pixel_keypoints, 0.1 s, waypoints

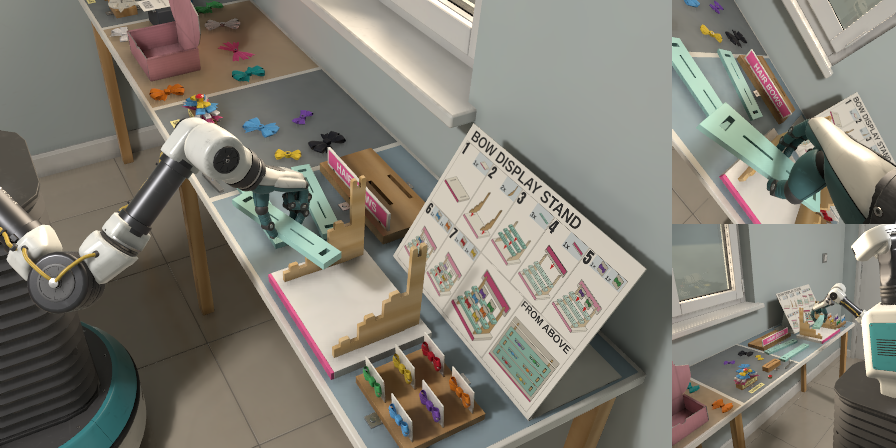R -85 -4 1294, 18 83 53, 71 -49 51, 37, tips 15 13 124, 24 66 125, 7 66 125, -10 43 56, -22 42 51. Base. Camera 1735, 0 -77 -64

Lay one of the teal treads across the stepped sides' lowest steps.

R460475469461574472484559462t501514498i499494498m500494498r500500500l501499501 B500500500
